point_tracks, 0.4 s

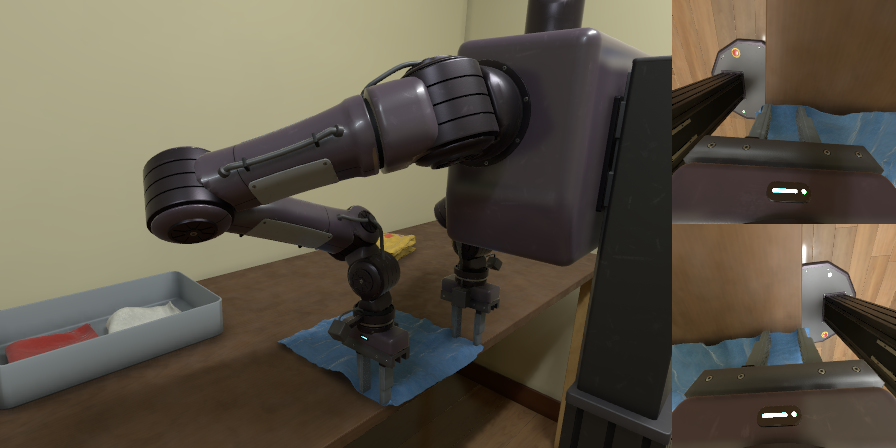R 280 238 938, 0 98 21, 69 15 -71, 38. L 66 282 747, 3 97 23, -68 -15 71, 35. Base. Camera 1271, 2 -97 -25
0: (469.4, 280.9, 0.913)
1: (453.7, 329.9, 0.958)
2: (478.3, 338.9, 0.917)
10: (373.3, 323.9, 0.719)
11: (362.0, 382.0, 0.767)
12: (386.0, 395.6, 0.727)
base: (0.000, 0.000, 0.000)

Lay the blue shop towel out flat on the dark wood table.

0: (470.5, 282.3, 0.912)
1: (453.2, 330.7, 0.960)
2: (481.7, 341.0, 0.913)
10: (375.9, 326.1, 0.716)
11: (360.9, 382.6, 0.769)
12: (392.7, 400.4, 0.718)
